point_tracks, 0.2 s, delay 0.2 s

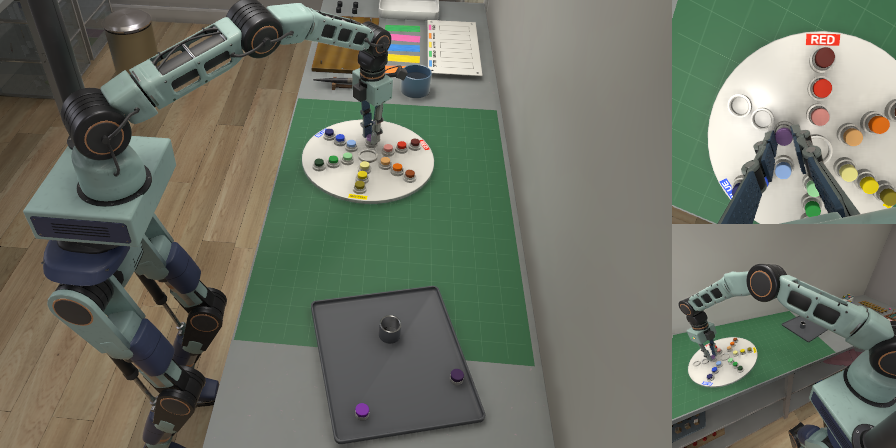R 96 -248 1696, 3 70 72, 59 57 -58, 24. Base. Camera 1867, 0 -72 -69
0: (371.1, 94.6, 1.610)
1: (365.4, 127.9, 1.709)
2: (375.5, 135.9, 1.684)
base: (0.000, 0.000, 0.000)

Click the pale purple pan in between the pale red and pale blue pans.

0: (370.5, 98.8, 1.619)
1: (366.0, 132.6, 1.715)
2: (373.9, 138.8, 1.695)
